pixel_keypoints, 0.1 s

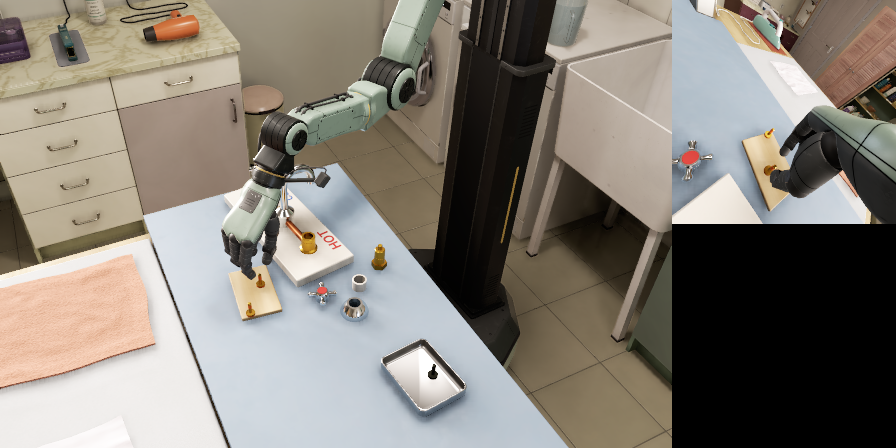R -152 79 1282, 0 76 65, -59 53 -61, 14, tips 20 33 149, 21 80 150, 8 52 89, -13 48 80. Base. Camera 957, 0 -76 -65

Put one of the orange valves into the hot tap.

R417490501427554499417565502t500500500i500497500m500500500r500500499 B500500500
